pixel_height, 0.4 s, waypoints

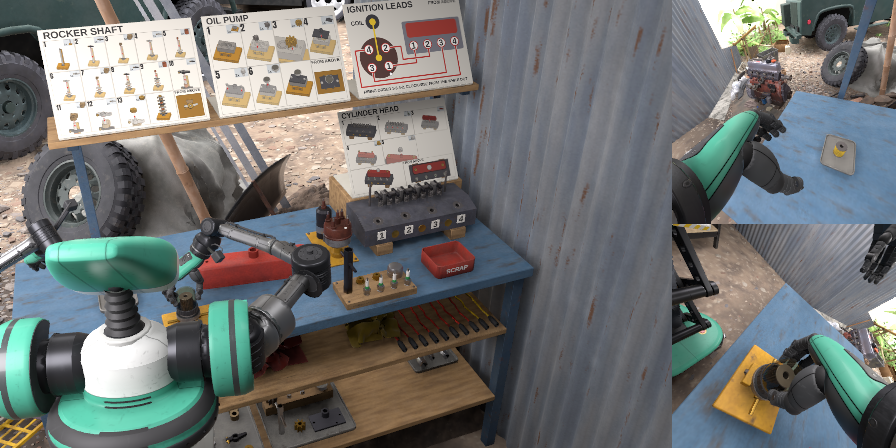R -412 1076 1417, 0 100 1, -92 1 -38, 47, tips 17 17 124, 21 78 126, 3 78 126, -13 71 122, -28 73 109. L -703 923 1369, 20 88 43, 91 0 -42, 76, tips 15 -1 124, 21 -92 126, 4 -92 125, -12 -93 122, -27 -93 108. Base. Camera 1186, 0 51 86, 100 0 0

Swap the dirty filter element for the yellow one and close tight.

R186295116498474500485t500536489i499477495m502484496r500500500l500500500 L061261263500500500501t500500500i500500499m500500500r500500500l500499500 B500500500
